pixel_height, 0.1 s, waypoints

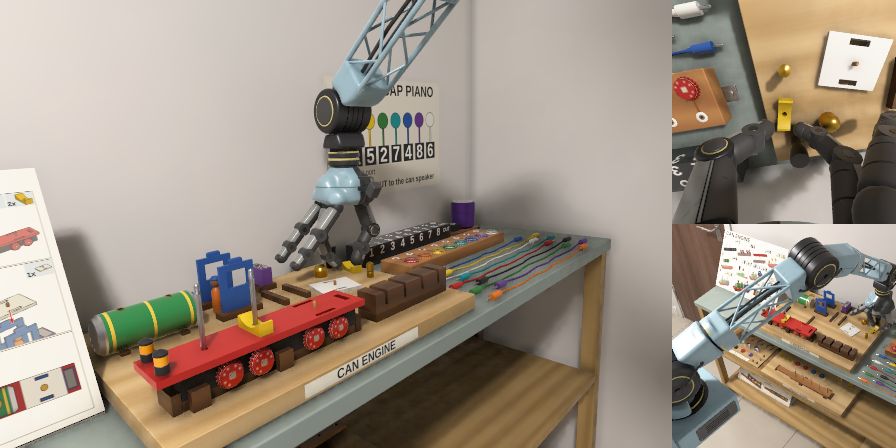R 8 229 862, -3 100 -1, -86 -3 -51, 25, tips 0 -25 176, 30 122 159, 0 23 178, -30 125 157. Camera 280, -1 19 98, 100 6 0

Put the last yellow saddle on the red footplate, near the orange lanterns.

R346256049500500500499t500501500i500503497m500500500r500500500
